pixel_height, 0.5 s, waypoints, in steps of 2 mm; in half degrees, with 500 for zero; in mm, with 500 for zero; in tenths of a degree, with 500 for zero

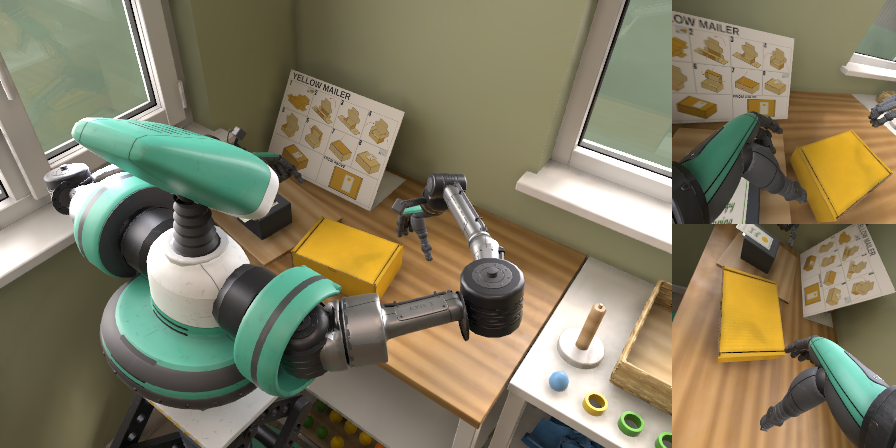R 176 920 941, 9 98 -18, -42 20 88, 96, tips 15 -13 123, 21 106 124, 4 106 125, -13 107 122, -28 104 102. L -134 912 1142, 58 66 -48, -60 -7 -80, 65, tips 15 9 124, 15 -98 125, 6 -44 74, -10 -40 66, -21 -39 59. Base. Camera 1886, -1 67 74, 100 1 0

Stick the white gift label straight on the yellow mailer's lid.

R414243484500500500500t500499500i500501500m500500500r500501500l500500500 L269180498466481500465t500476501i500526500m500500500r500500499l500500500 B500500500
